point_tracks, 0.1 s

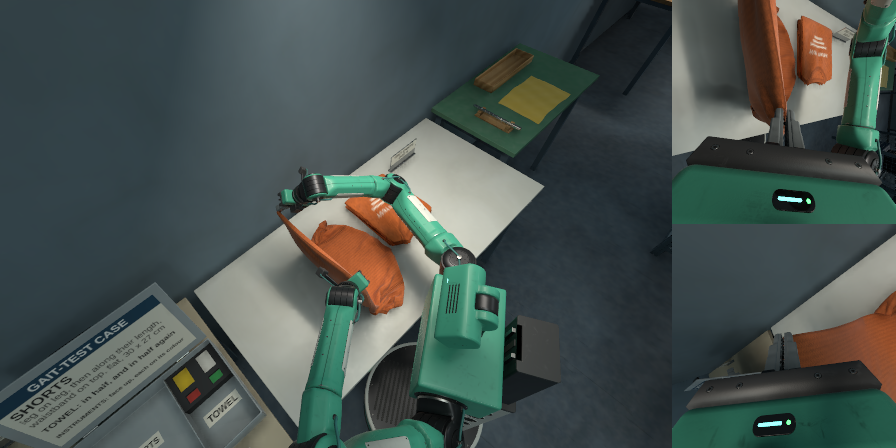R -203 -59 1316, -65 29 71, 74 3 67, 3. L 58 180 1126, 19 -8 98, 73 -65 -20, 4. Base. Camera 2240, -4 -56 -82
0: (298.2, 195.7, 1.231)
1: (276.8, 206.7, 1.309)
2: (282.0, 207.1, 1.324)
10: (347.4, 290.7, 1.009)
11: (356.4, 278.1, 1.123)
12: (350.7, 282.9, 1.128)
base: (0.000, 0.000, 0.000)

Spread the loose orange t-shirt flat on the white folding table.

0: (298.9, 195.3, 1.232)
1: (277.0, 206.3, 1.309)
2: (282.8, 206.8, 1.325)
10: (348.1, 290.2, 1.009)
11: (356.5, 278.1, 1.125)
12: (351.8, 282.1, 1.129)
base: (0.008, 0.011, -0.001)
